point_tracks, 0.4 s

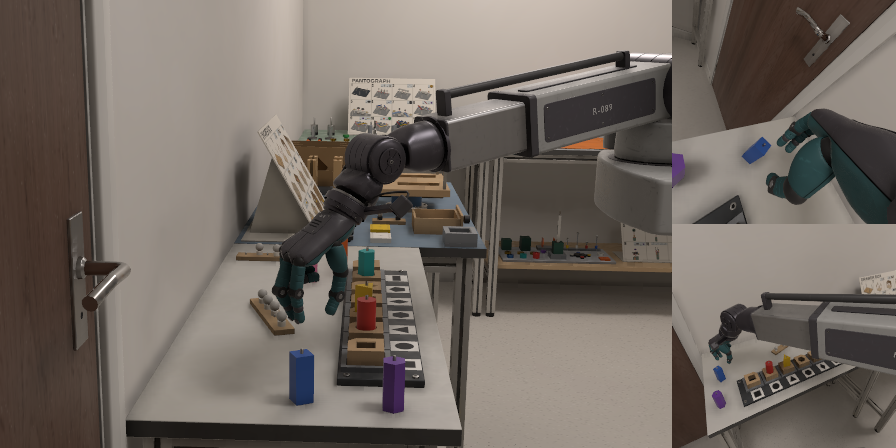R -32 118 1229, -1 98 22, -84 11 -53, 40, tips 15 20 122, 24 75 123, 6 75 123, -8 31 78, -18 32 70. Base. Camera 504, 2 -98 -22
0: (312.3, 223.6, 1.202)
1: (330.5, 304.4, 1.245)
2: (293.5, 311.5, 1.213)
3: (0.015, 0.020, 0.122)
4: (0.024, 0.075, 0.123)
5: (0.006, 0.075, 0.123)
6: (-0.008, 0.031, 0.078)
7: (-0.018, 0.032, 0.070)
base: (0.000, 0.000, 0.000)

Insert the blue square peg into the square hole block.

0: (300.2, 234.5, 1.170)
1: (319.3, 318.4, 1.208)
2: (277.8, 323.5, 1.183)
3: (0.015, 0.019, 0.122)
7: (-0.018, 0.032, 0.071)
